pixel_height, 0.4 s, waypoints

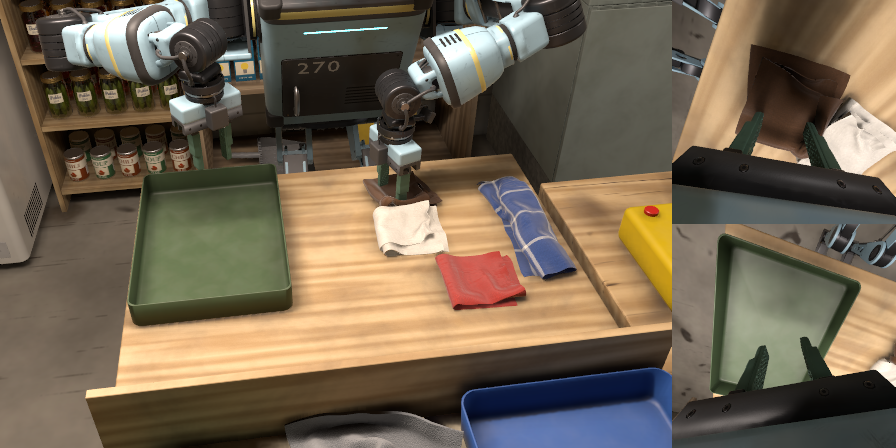R -227 679 1053, -2 100 0, 79 1 61, 45. L 98 805 1127, -1 100 3, 47 3 -88, 56. Base. Camera 832, -1 62 78, 100 1 0

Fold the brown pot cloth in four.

R211156152500500500500 L391189021483500491500 B501500500
